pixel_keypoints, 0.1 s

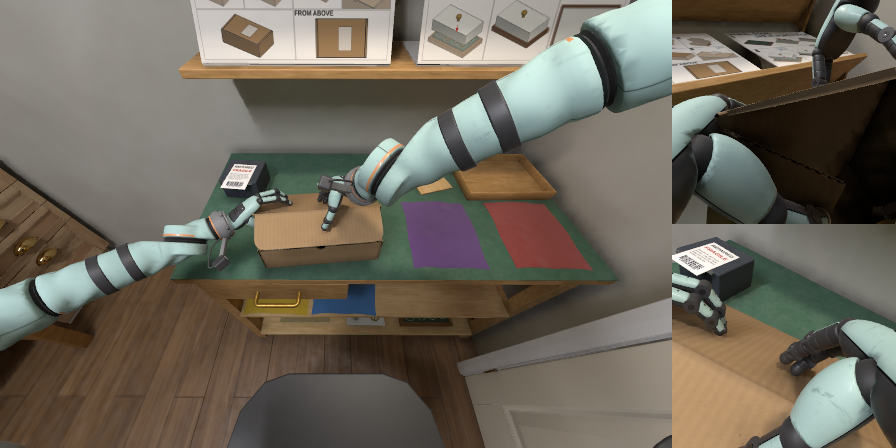R -26 -28 479, -46 65 61, -10 -71 69, 72, tips 13 -3 105, 18 82 106, 4 82 106. L -125 -25 527, 76 11 65, -39 86 32, 49, tips 13 -7 105, 18 -69 105, 3 -67 105. Base. Head 0 43. Camera 538, 0 -62 -79

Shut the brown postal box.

R515414503488502508486462498t500500500i500500500m500499500 L392471501443500499451465503t500498500i500503500m500500500 B500500500 E499500
